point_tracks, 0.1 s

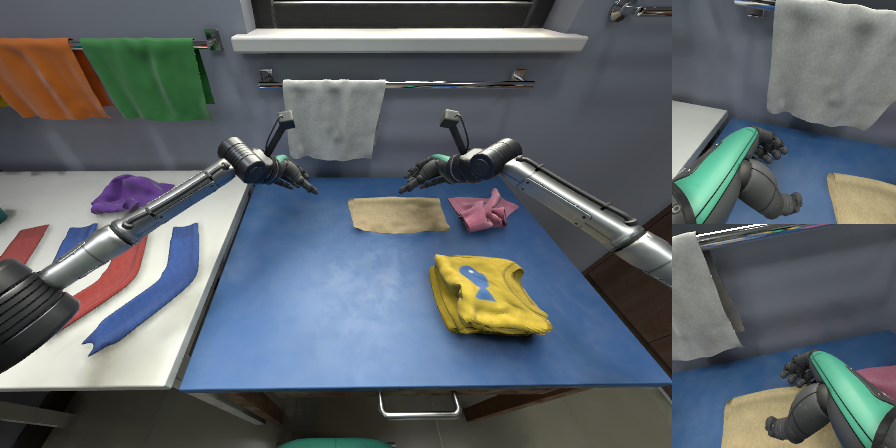R 182 -106 617, -65 39 66, 40 -56 72, 57, tips 15 11 124, 21 83 125, 4 83 125, -13 84 122, -27 85 109. L -71 -104 614, 64 38 67, 41 56 -71, 57, tips 15 -11 124, 21 -83 125, 4 -83 126, -12 -83 121, -27 -85 110. Base. Head 0 33. Camera 1219, 0 -70 -71
0: (451.1, 154.9, 0.538)
1: (402.9, 188.6, 0.589)
2: (408.7, 175.4, 0.645)
3: (0.015, 0.011, 0.124)
4: (0.021, 0.083, 0.125)
5: (0.004, 0.083, 0.125)
6: (-0.013, 0.084, 0.122)
7: (-0.027, 0.085, 0.109)
10: (268.8, 155.4, 0.533)
11: (312.6, 189.3, 0.586)
12: (302.5, 175.9, 0.641)
13: (0.015, -0.011, 0.124)
14: (0.021, -0.083, 0.125)
15: (0.004, -0.083, 0.126)
16: (-0.012, -0.083, 0.121)
17: (-0.027, -0.085, 0.110)
base: (0.000, 0.000, 0.000)
head: (-0.001, 0.577)

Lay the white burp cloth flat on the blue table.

0: (447.5, 156.9, 0.539)
1: (396.1, 184.4, 0.591)
2: (404.4, 172.7, 0.646)
5: (0.003, 0.083, 0.125)
7: (-0.028, 0.085, 0.109)
10: (259.3, 158.4, 0.536)
11: (307.6, 185.8, 0.589)
12: (296.1, 174.0, 0.644)
